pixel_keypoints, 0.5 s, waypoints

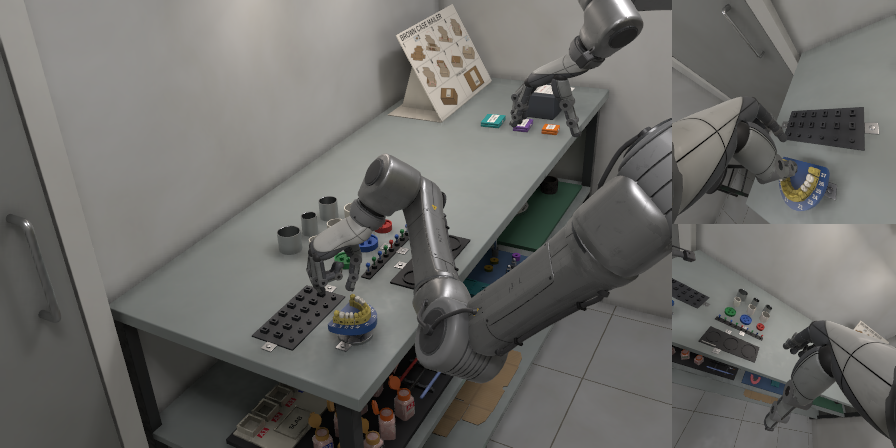R 399 -189 1387, 8 87 48, -72 -29 64, 104, tips 9 -10 133, 25 112 135, 7 113 135, -11 113 131. L -1 113 1331, 7 88 48, 99 -14 9, 21, tips 14 -25 134, 17 -77 135, 7 -47 80, -10 -43 71. Base. Camera 843, -8 -87 -48

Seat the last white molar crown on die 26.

R710260500736361500678342500 L472505489490591485467589496t500502500i500498500m500500499r500500500 B500500500
